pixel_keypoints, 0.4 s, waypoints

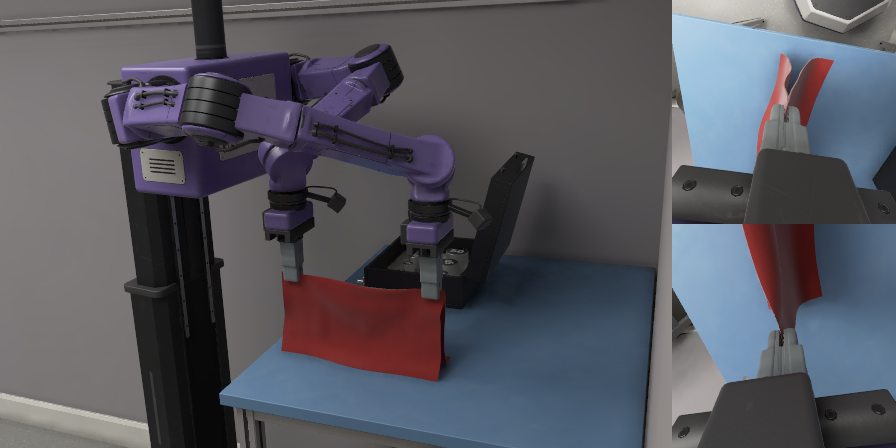R 156 107 1226, 5 96 28, 42 -28 87, 2. L -75 87 1331, 5 96 28, 42 -28 87, 3. Base. Camera 608, -5 -96 -28

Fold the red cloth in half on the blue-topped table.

R592457484591567487594562483 L448444486457539489449547485 B500500500
